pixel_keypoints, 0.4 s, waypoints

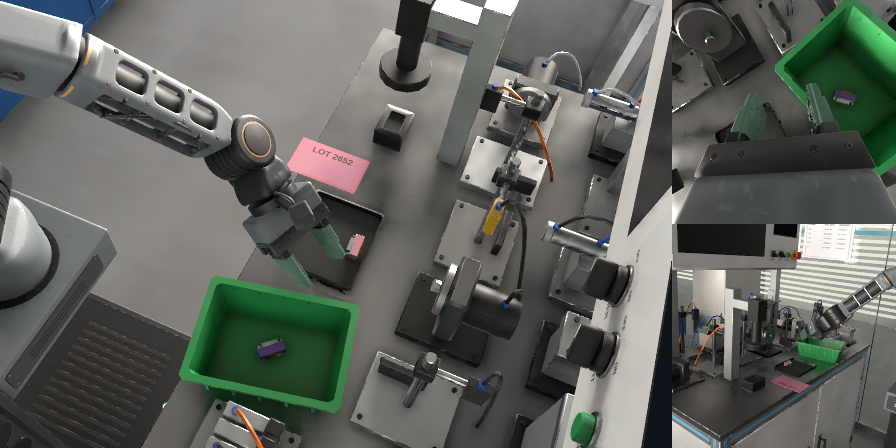R -26 54 885, 52 81 29, -71 59 -39, 52. Camera 1769, 6 -53 -85

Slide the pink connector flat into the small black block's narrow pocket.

R448435608519472608505528601
